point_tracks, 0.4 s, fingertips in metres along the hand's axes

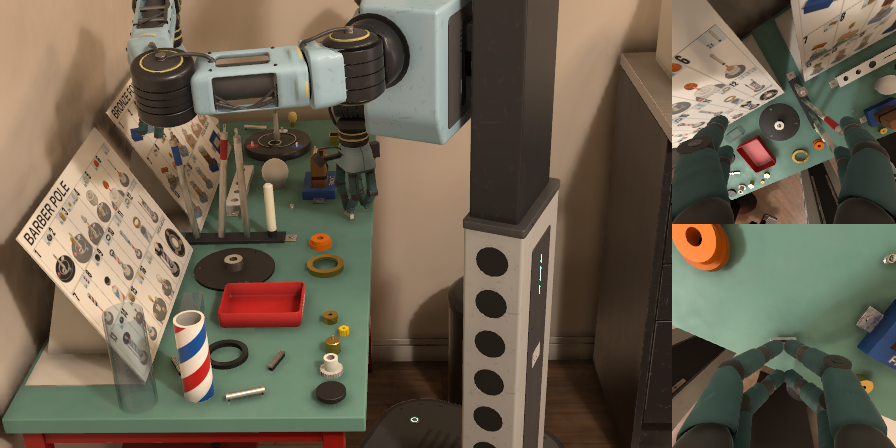R 42 -43 1951, 5 88 47, -42 -41 81, 0, tips 19 -8 131, 19 8 132, -19 7 131, -19 -6 131. L -288 -193 1733, 5 88 47, 54 -42 73, 112, tips 19 66 131, 19 -66 131, -19 -66 131, -19 66 131. Base. Camera 906, -5 -88 -47
0: (353.3, 147.3, 1.895)
1: (357.8, 203.6, 1.943)
2: (353.5, 199.8, 1.959)
3 thumb: (0.019, -0.008, 0.131)
4 index: (0.019, 0.008, 0.132)
5 middle: (-0.019, 0.007, 0.131)
6 ring: (-0.019, -0.006, 0.131)
10: (165.9, 51.2, 1.677)
11: (198.4, 103.7, 1.781)
12: (149.8, 128.3, 1.685)
13 thumb: (0.019, 0.066, 0.131)
14 index: (0.019, -0.066, 0.131)
15 middle: (-0.019, -0.066, 0.131)
16 ring: (-0.019, 0.066, 0.131)
base: (0.000, 0.000, 0.000)

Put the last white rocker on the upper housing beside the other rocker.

0: (352.7, 139.2, 1.887)
1: (357.3, 196.0, 1.935)
2: (352.9, 192.2, 1.951)
3 thumb: (0.019, -0.006, 0.130)
4 index: (0.019, 0.002, 0.130)
5 middle: (-0.019, 0.004, 0.130)
6 ring: (-0.019, -0.003, 0.130)
10: (165.9, 51.2, 1.677)
11: (198.4, 103.6, 1.781)
12: (149.8, 128.3, 1.685)
